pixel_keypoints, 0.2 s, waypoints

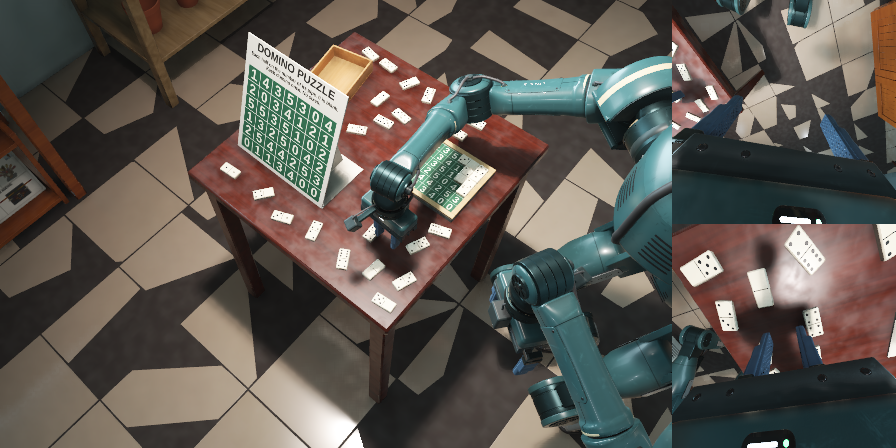R 109 26 1262, 4 50 86, -70 -60 38, 34. L 275 173 950, 4 50 86, 17 85 -50, 110. Base. Camera 1879, -4 -50 -86

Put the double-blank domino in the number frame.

R552473500559529500541506500 L688616500684719500658605500 B499497508
